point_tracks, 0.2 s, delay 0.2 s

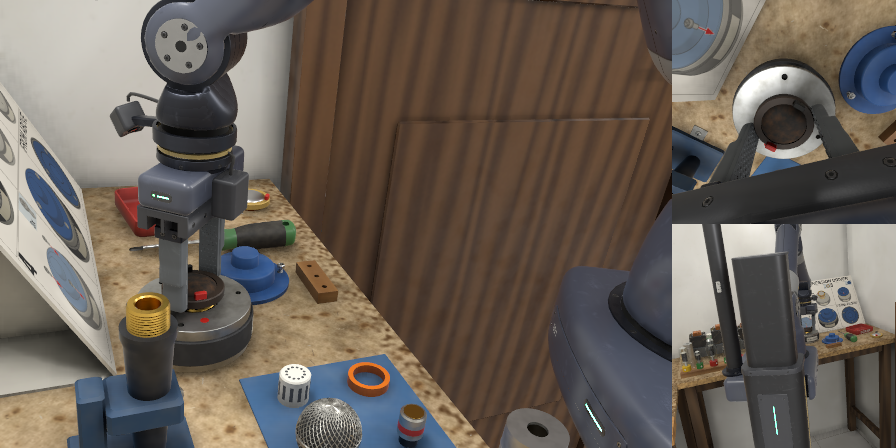R -134 52 621, -10 90 43, 29 -39 88, 58. Camera 392, 11 -90 -42
0: (193.9, 158.7, 0.569)
1: (171.6, 298.8, 0.587)
2: (211.1, 260.4, 0.655)

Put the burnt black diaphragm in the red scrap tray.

0: (184.5, 117.4, 0.622)
1: (164.6, 246.7, 0.639)
2: (200.3, 217.6, 0.706)
